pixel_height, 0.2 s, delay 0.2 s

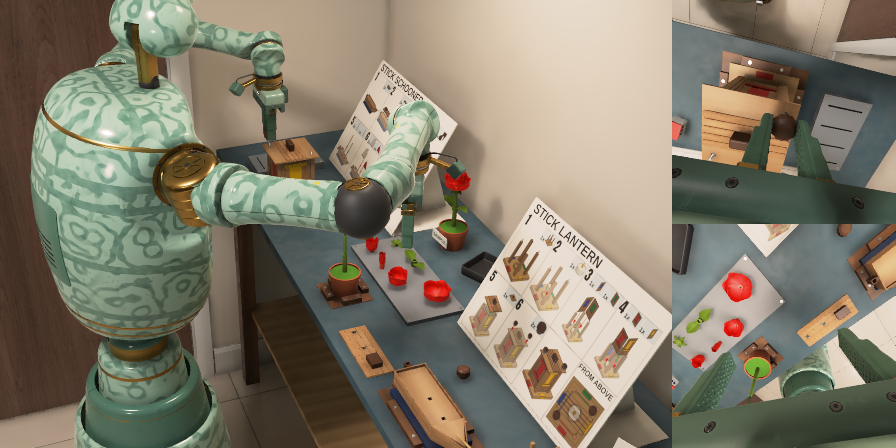R 140 909 1517, 0 100 0, -11 0 -99, 110. L -158 975 2063, 0 100 1, -35 -1 94, 24. Base. Camera 1143, 0 51 86, 100 0 0

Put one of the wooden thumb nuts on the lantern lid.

R408224234 L269133163500500500476 B500500500
